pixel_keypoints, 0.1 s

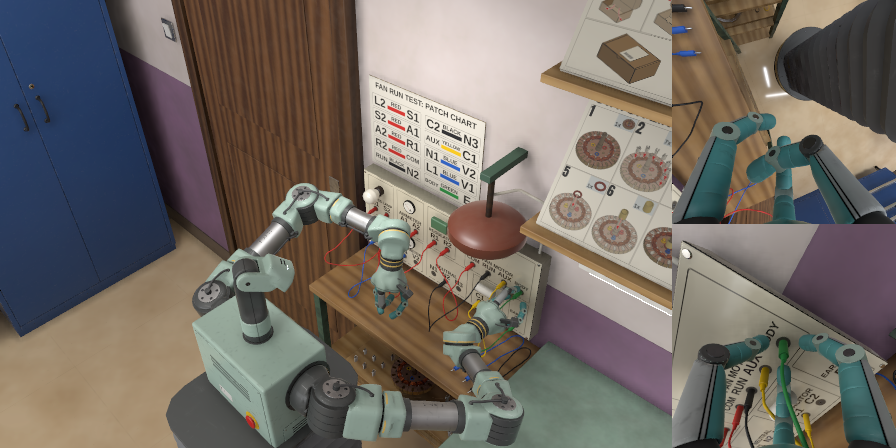R 489 202 1812, 74 -44 51, 5 79 61, 39, tips 0 -28 147, 24 14 147, -24 13 147. L 133 242 1791, -7 89 45, -54 35 -77, 29, tips 0 -28 102, 17 -9 146, -17 -10 147. Base. Camera 1551, -7 -77 -63

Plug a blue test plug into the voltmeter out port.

R649642500t500500500i500500500m500500500 L552575500t500500500i500500500m500500500 B500500500
